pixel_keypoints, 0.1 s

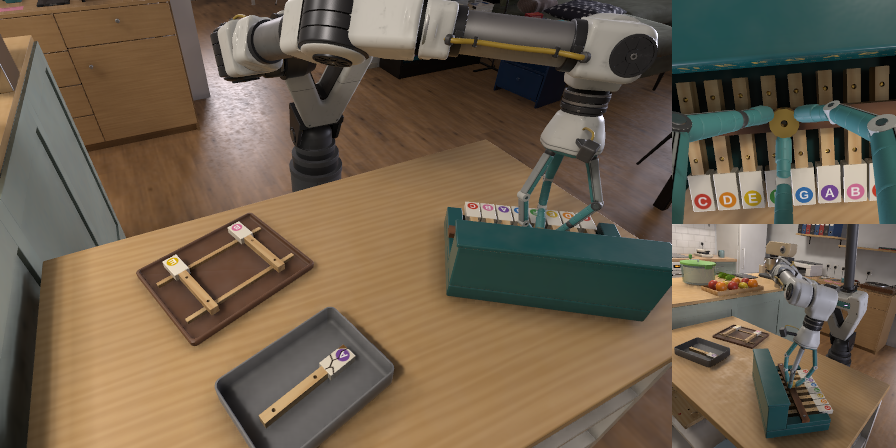R 348 13 698, -3 87 50, -71 -37 60, 22, tips 0 -18 198, 15 9 199, -15 8 198. Base. Camera 536, 0 -76 -65

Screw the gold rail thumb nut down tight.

R724411500707517500699505498t500509497i486493495m510495497 B500500500
